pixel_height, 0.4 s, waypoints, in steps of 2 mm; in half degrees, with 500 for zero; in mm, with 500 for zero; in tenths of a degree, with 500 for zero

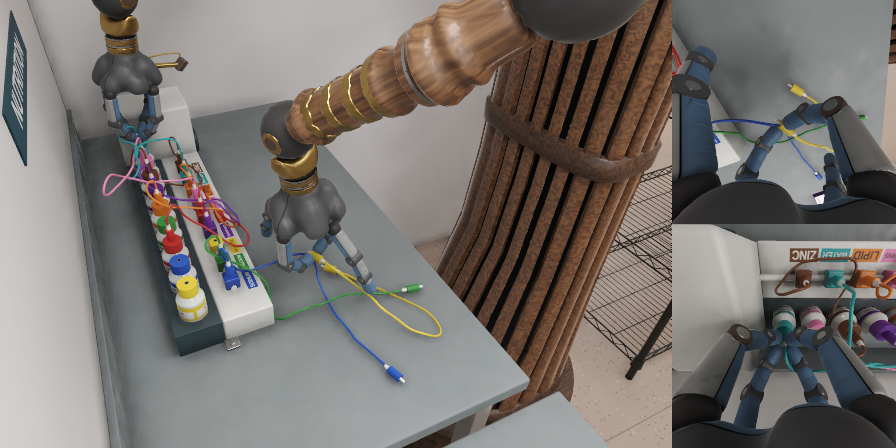R -429 550 993, -8 100 -3, -33 -5 -94, 12, tips 0 -17 178, 14 0 177, 1 14 176, -15 0 177. L -34 632 685, 10 99 13, 60 -17 78, 6, tips 0 12 161, 119 0 175, 1 -14 163, -120 0 176. Base. Camera 1562, 0 63 78, 100 -1 0

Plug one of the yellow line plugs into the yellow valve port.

R139117525497500499523t500493501i510500502m499515502r491500502 L323244493492451484494t500483486i496500502m499528473r504500502 B500500500
